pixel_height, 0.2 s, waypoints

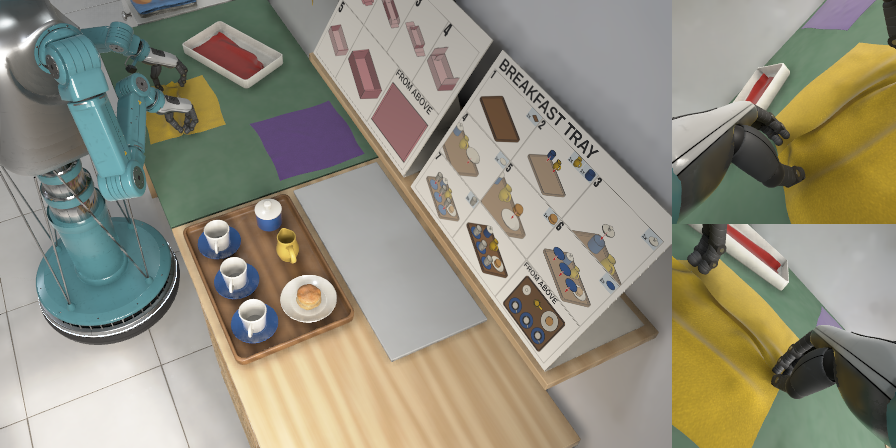R -454 1378 1496, 0 100 0, 91 0 43, 0, tips 15 40 123, 21 53 124, 5 53 123. L -516 1370 1681, 1 100 0, -91 1 -42, 48, tips 15 -16 124, 21 -78 125, 4 -78 125. Base. Camera 1392, -1 77 64, 100 1 0

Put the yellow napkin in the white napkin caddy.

R182128014t501510497i499492497m500499500 L170085018500500500501t500500500i500500500m500500500
